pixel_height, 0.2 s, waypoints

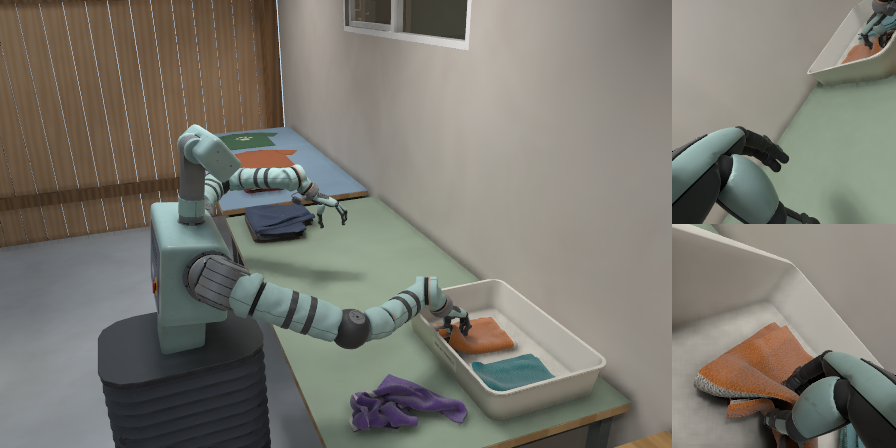R 313 902 1331, 4 100 2, 93 -5 35, 8, tips 12 32 104, 17 52 104, 4 53 104. L -30 717 1726, 14 99 0, -99 14 -3, 59, tips 13 -3 105, 18 -75 106, 4 -75 105. Base. Camera 939, -1 38 92, 100 3 0

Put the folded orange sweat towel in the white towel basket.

R454334036500500500503t501489501i501512502m500515502 L332222221500501500501t500501500i499500499m500500500 B500499500
